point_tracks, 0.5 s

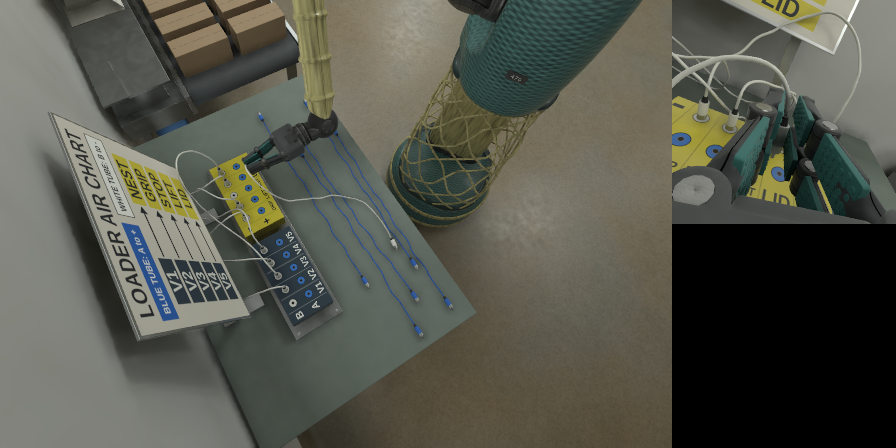R -232 -165 941, -85 53 -9, -53 -83 15, 12. Base. Camera 1809, 4 -34 -94
0: (288.3, 141.2, 0.952)
1: (253.9, 167.9, 0.939)
2: (248.2, 158.7, 0.944)
base: (0.000, 0.000, 0.000)

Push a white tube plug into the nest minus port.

0: (273.8, 164.0, 0.987)
1: (237.4, 185.3, 0.959)
2: (234.2, 179.7, 0.964)
